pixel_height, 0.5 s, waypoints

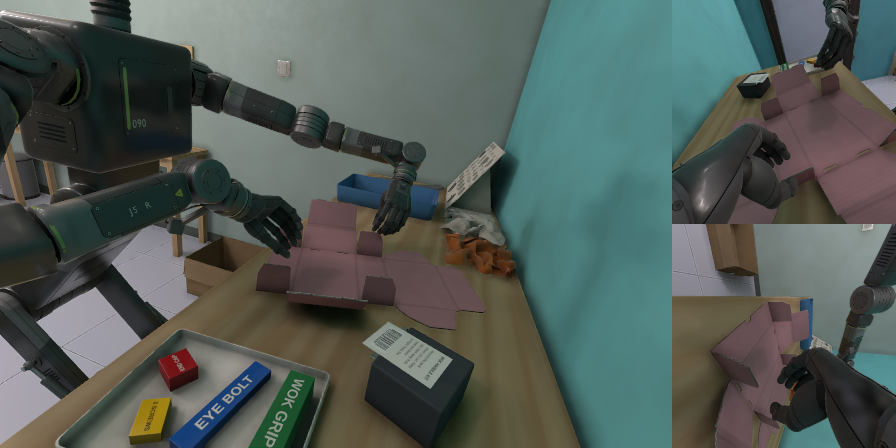R -65 303 600, 71 71 -1, 2 0 100, 27, tips 15 26 124, 21 68 126, 4 69 125, -12 69 122, -27 71 109. L 153 325 838, -34 94 0, 2 0 100, 27, tips 15 -26 124, 21 -68 125, 4 -69 126, -12 -69 122, -27 -71 109. Base. Camera 423, 5 37 93, 99 -12 0

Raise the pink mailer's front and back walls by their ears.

R271254093500500475501t500499500i500500500m500501500r500500500l500500500 L376224099500500500501t500501500i500499501m500500499r500500500l500499500 B500500501
